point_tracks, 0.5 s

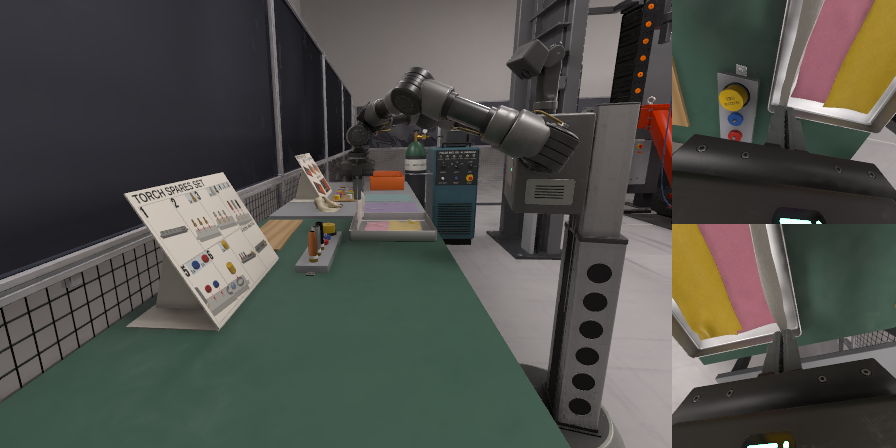R 102 -142 1479, 3 97 23, -99 0 13, 2. L 77 -99 1288, 2 97 23, 99 1 -12, 2. Base. Camera 349, -3 -97 -23
0: (359.6, 158.2, 1.452)
1: (362.7, 188.0, 1.477)
2: (357.2, 188.1, 1.480)
10: (356.3, 160.9, 1.261)
11: (359.8, 195.1, 1.287)
12: (353.5, 195.2, 1.290)
base: (0.000, 0.000, 0.000)

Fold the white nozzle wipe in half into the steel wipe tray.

0: (364.3, 164.8, 1.457)
1: (365.4, 194.5, 1.483)
2: (360.5, 194.3, 1.485)
10: (361.7, 168.3, 1.265)
11: (362.7, 202.4, 1.292)
12: (357.1, 202.1, 1.294)
